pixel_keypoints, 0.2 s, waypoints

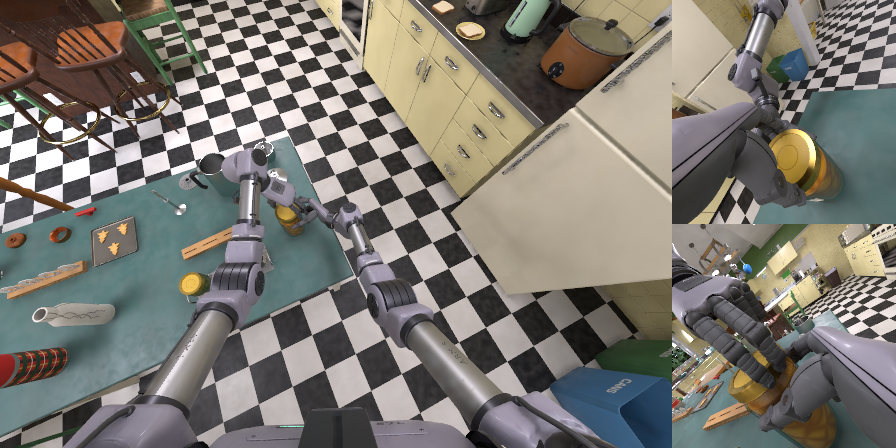R -157 -35 832, -94 29 20, -21 -91 36, 82, tips 15 -2 125, 25 97 127, 5 94 126, -12 43 56, -28 40 51. L -172 -49 791, 0 36 93, -97 -23 8, 77, tips 13 0 124, 25 -93 125, 5 -92 125, -12 -43 56, -28 -40 51. Base. Camera 888, 0 -37 -93

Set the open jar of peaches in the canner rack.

R487470501459501503455469497t500510501i501498500m500495500r500500500l500499501 L444453499441474499463482500t504449490i498526499m500523496r500500500l500501501 B500500500
